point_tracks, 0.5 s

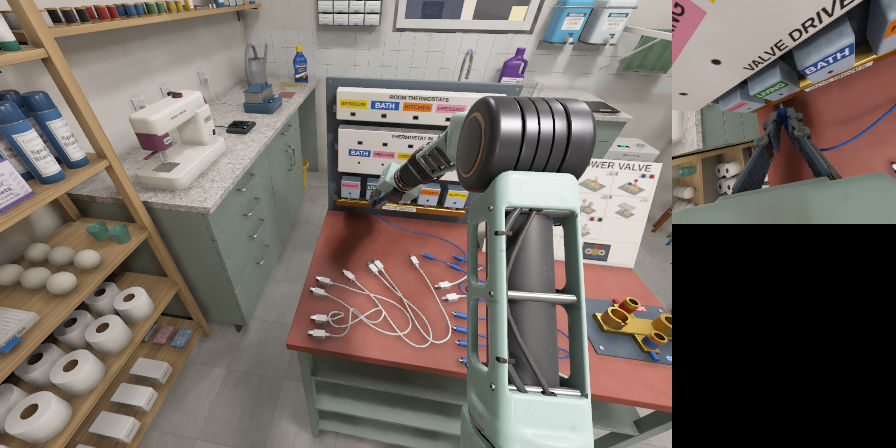R 125 -74 885, -27 22 94, 90 41 16, 13. Base. Camera 636, 0 -77 -64
0: (392.9, 186.2, 0.773)
1: (370.6, 197.1, 0.883)
2: (379.7, 201.5, 0.888)
base: (0.000, 0.000, 0.000)

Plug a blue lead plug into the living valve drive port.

0: (393.6, 185.1, 0.780)
1: (372.6, 196.7, 0.890)
2: (379.8, 200.3, 0.894)
